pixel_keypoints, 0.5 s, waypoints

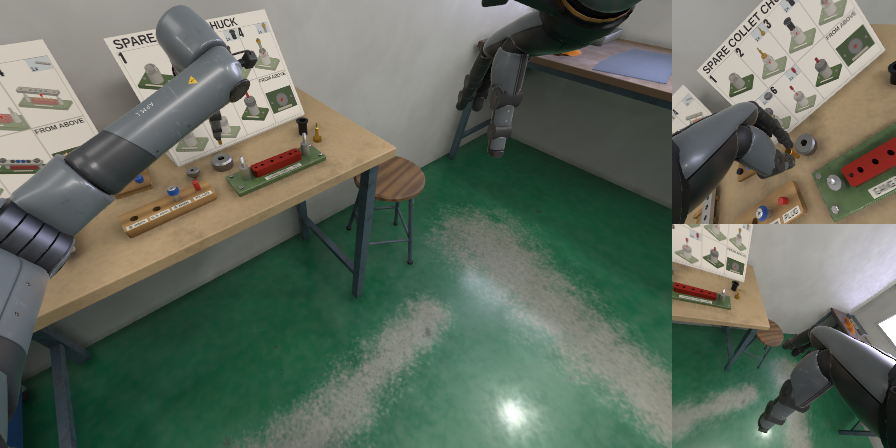R 189 -133 379, 0 69 73, 7 -73 69, 96, tips 17 -13 122, 29 106 123, 6 107 125, -18 107 121. L -266 -205 639, 0 68 73, 61 58 -54, 1, tips 16 -33 124, 24 -57 125, 6 -45 65, -13 -42 58. Base. Camera 454, 0 -69 -73

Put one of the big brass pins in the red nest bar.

R688176499658382499633316499 L422264583434347576430345570t502493498i499507497m500500500r500500500 B500500500
